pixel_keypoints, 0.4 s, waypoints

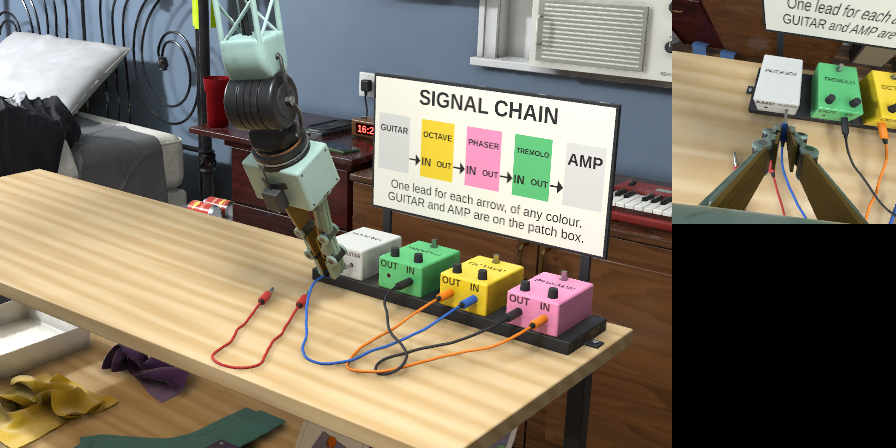R -11 64 1740, 30 73 62, 77 20 -60, 12. Camera 640, 1 -96 -29

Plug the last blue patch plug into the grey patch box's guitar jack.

R480473509496549506506553510
